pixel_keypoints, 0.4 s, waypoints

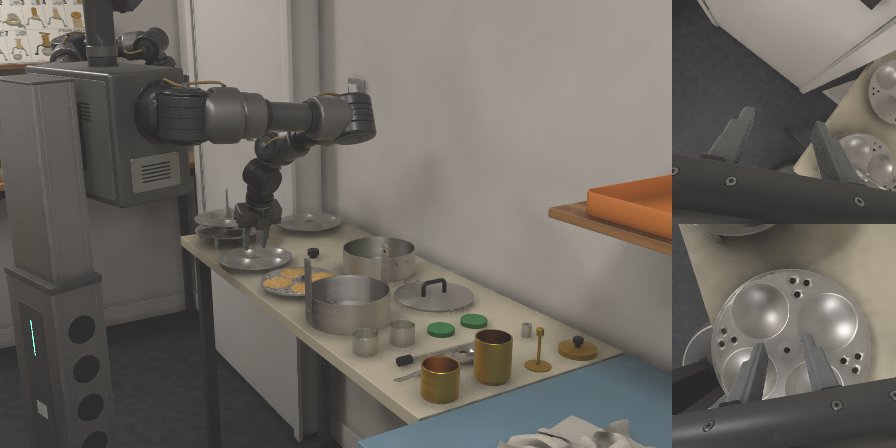R -209 50 2011, -15 79 60, 91 -12 39, 36. L -444 -277 2343, 26 77 58, 81 15 -56, 60. Base. Camera 1455, -1 -96 -28

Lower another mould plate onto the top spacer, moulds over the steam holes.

R423483504408540504429536504 L337310500362363500343360500 B500500500
